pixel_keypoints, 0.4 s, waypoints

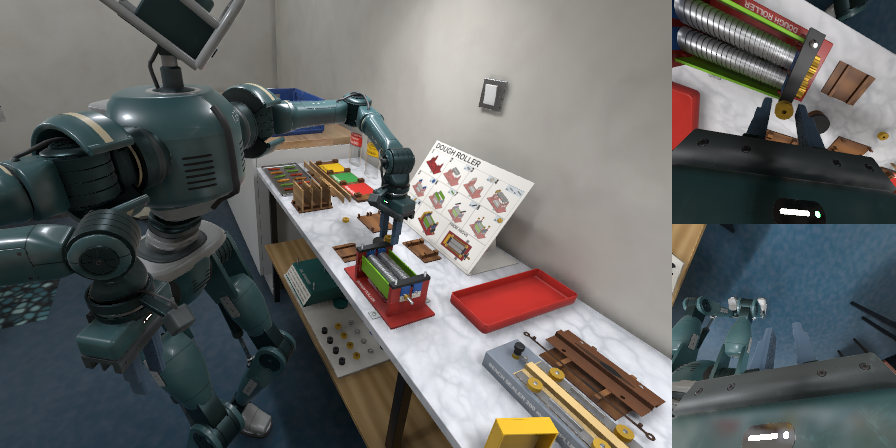R -255 204 488, -4 87 48, -16 47 -87, 25. L 141 33 956, -4 88 48, -56 -41 72, 34. Base. Camera 597, 4 -88 -48

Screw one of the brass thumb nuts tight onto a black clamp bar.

R291621500 L557456499548517481555518518 B500500500
